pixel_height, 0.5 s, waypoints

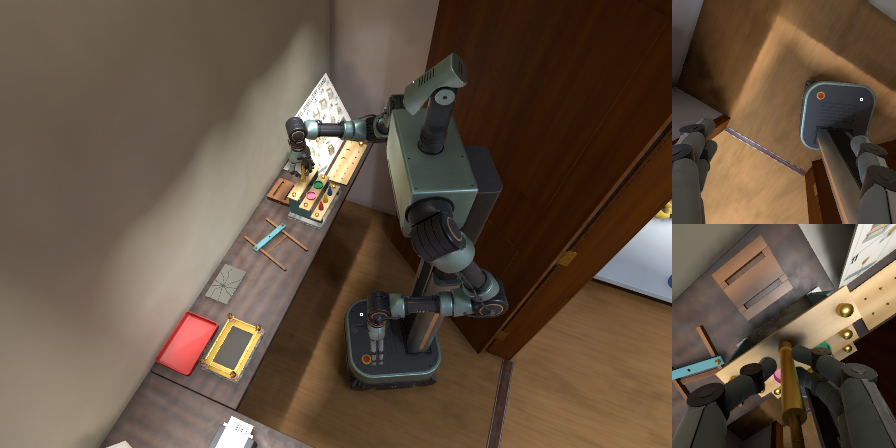R -124 1319 1210, 4 100 1, 83 -4 56, 13, tips 0 -16 145, 12 15 147, -12 15 146. L 143 1440 547, 1 100 -9, -10 9 99, 126, tips 0 75 145, 12 -74 147, -12 -74 147. Base. Camera 1513, 1 81 59, 100 -1 0

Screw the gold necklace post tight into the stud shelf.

R302172194500373500501t500499500i500501500m500501501 L373341073 B500500500
